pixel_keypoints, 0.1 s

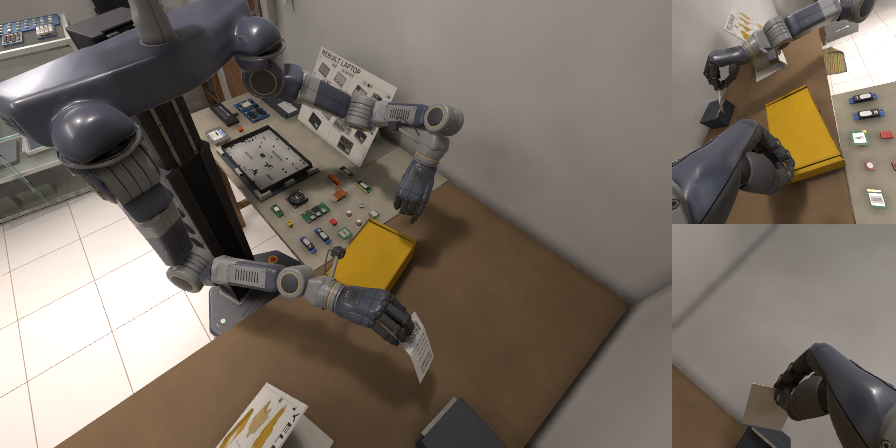R 137 198 620, 77 62 17, 46 -35 -82, 0, tips 15 41 123, 20 51 125, 4 53 124, -13 47 122, -28 49 110. L 171 -48 839, -5 51 86, 43 -77 47, 0, tips 15 -41 124, 21 -51 125, 4 -49 125, -12 -51 121, -28 -85 109. Base. Camera 805, -2 -62 -78

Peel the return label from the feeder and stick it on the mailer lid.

R512566545554616547561613548t502513495i499490496m500497498r500500500l500500500 L574429500t501497500i500503499m500500500r500499500l500500500 B500500500
